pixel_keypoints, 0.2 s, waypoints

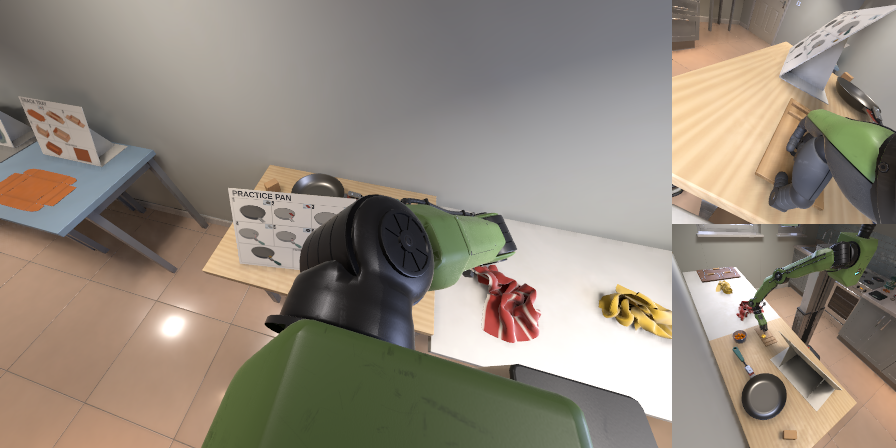R 312 173 850, -2 62 79, -96 -24 15, 20, tips 16 23 106, 17 71 107, 7 43 74, -10 40 66. Base. Head -74 56. Camera 803, 0 -57 -82

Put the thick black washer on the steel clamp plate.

R592542496588569496574564498t500499500i499502502m500500500r500500500 B500500500
